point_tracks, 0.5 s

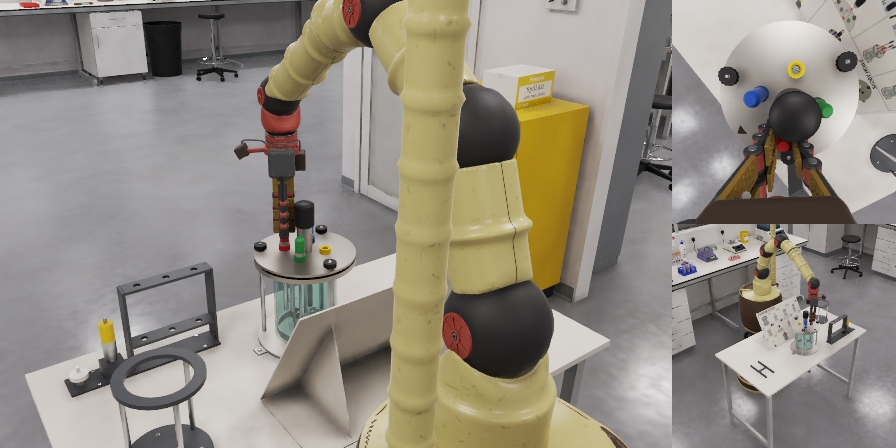R -109 5 1321, -1 91 41, 5 41 -91, 17. Base. Camera 810, 1 -91 -41
0: (281.4, 171.2, 1.272)
1: (283.3, 221.9, 1.338)
2: (282.9, 229.1, 1.304)
base: (0.000, 0.000, 0.000)

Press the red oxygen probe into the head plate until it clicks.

0: (281.3, 170.1, 1.270)
1: (283.3, 219.7, 1.342)
2: (282.8, 229.4, 1.297)
